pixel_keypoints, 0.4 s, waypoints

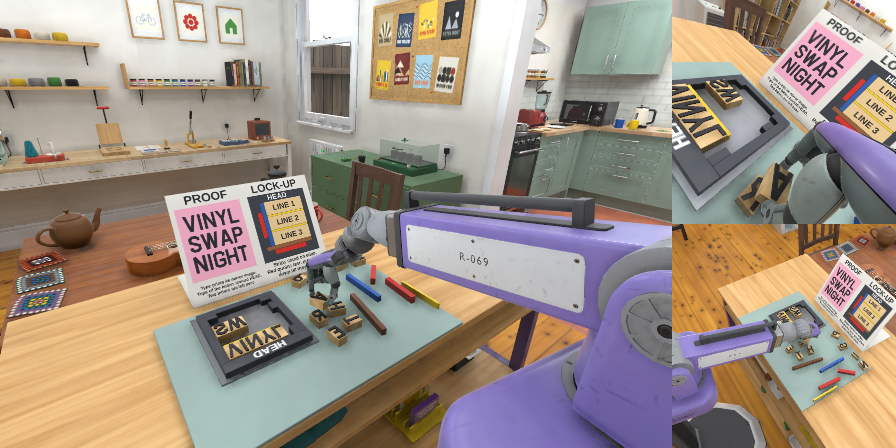R -40 171 828, -8 96 28, -79 -23 57, 19, tips 15 17 122, 15 70 123, 7 32 73, -8 29 67, -17 31 59. Base. Camera 550, 1 -92 -38

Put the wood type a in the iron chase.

R438543471438618479432610473t501507499i500493500m500500500r500500498l500500501 B501500500
